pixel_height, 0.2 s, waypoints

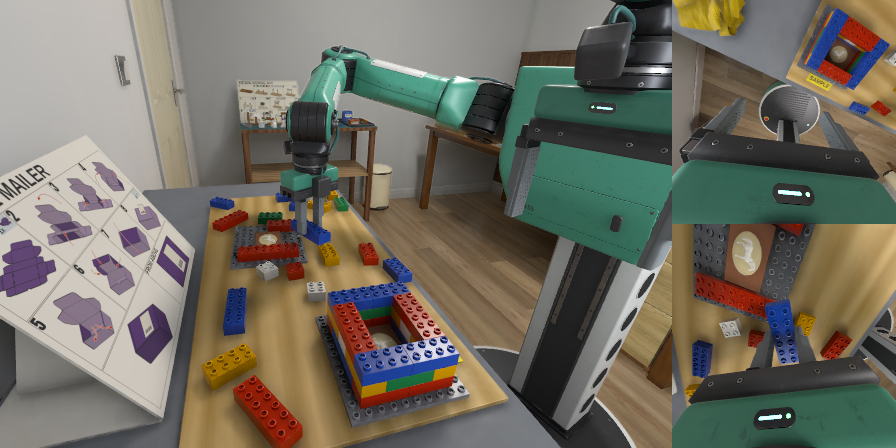R -47 299 636, -2 100 3, 74 -1 68, 30. L 230 129 288, 0 100 0, -51 0 86, 110. Base. Camera 389, 1 42 91, 100 -3 0

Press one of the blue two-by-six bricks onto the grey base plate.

R301218092501519501470 L573224259 B500500500
